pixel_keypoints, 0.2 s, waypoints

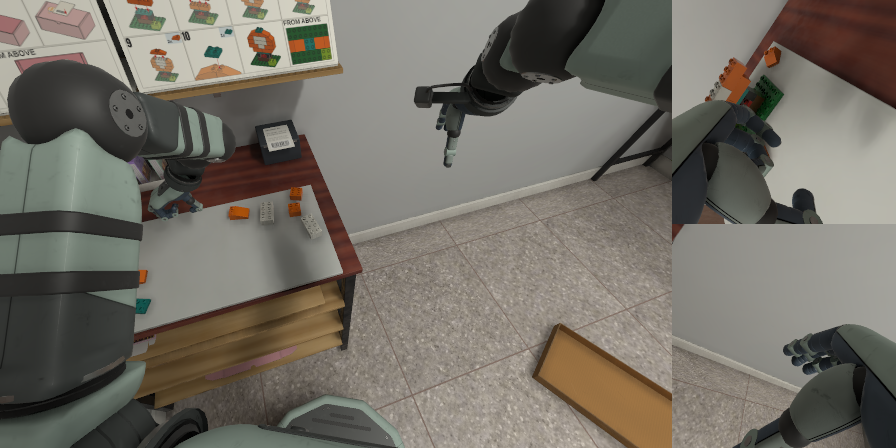R 183 -138 477, 0 61 79, 14 -79 60, 81, tips 13 -10 103, 18 89 104, 3 90 105, -11 90 102. L -355 -21 651, 0 61 79, 97 -18 14, 28, tips 13 -11 91, 13 -67 92, 5 -36 62, -8 -34 55. Base. Camera 1398, 0 -61 -79

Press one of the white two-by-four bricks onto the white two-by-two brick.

R634265499 L349424535382477530358483530t500500500i500500500m500500500r500500500 B500500500
